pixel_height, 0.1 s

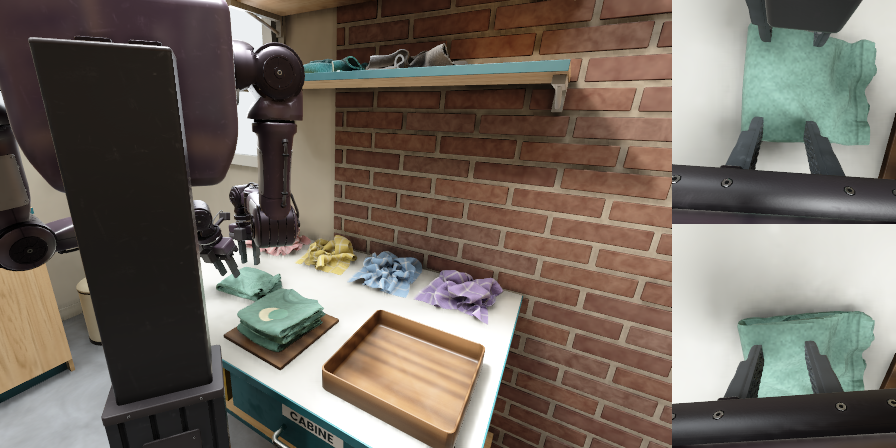R -269 464 1004, 7 99 -10, 90 -10 -42, 40. L -311 464 916, 24 93 28, 90 -10 -42, 40. Base. Camera 530, 0 32 95, 100 -1 0

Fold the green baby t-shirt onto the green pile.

R243258063498498498500 L222270062497499497500 B500500500
